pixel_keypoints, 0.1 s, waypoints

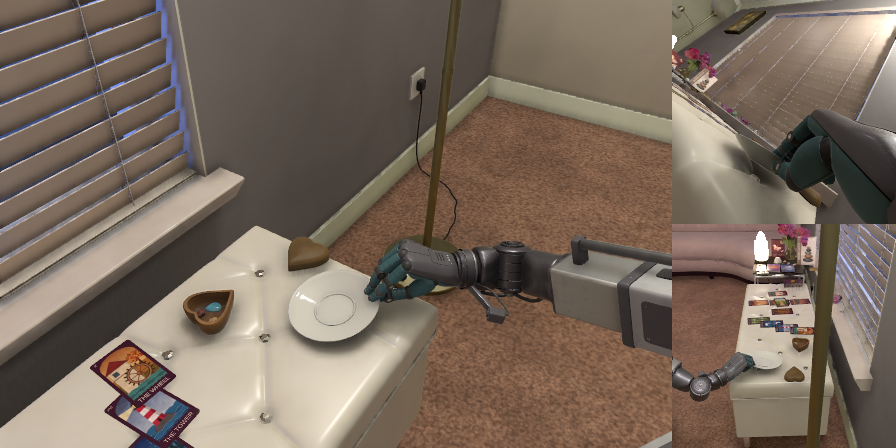R 61 111 924, -83 50 27, -55 -61 -57, 0, tips 15 39 121, 24 49 119, 7 50 124, -8 28 69, -16 29 62. Camera 700, -1 -78 -62

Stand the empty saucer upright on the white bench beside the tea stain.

R603556509542615509536605509t506536478i495487494m497480486r499500497l501500502
